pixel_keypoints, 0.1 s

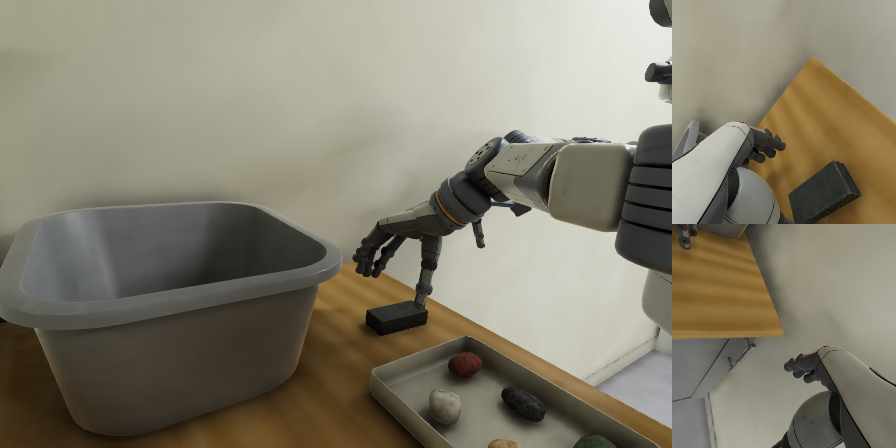R 245 33 820, -6 97 25, -97 -11 20, 96, tips 15 -12 123, 21 106 124, 4 106 125, -13 107 122, -28 104 102. L 89 90 581, -31 94 15, 53 30 -79, 92, tips 15 7 124, 21 -100 126, 3 -100 126, -13 -100 122, -28 -100 105. Camera 290, 6 -97 -25

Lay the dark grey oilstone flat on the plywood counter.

L588436485588575480536531489t500506499i500494499m500494500r500493500l499496498
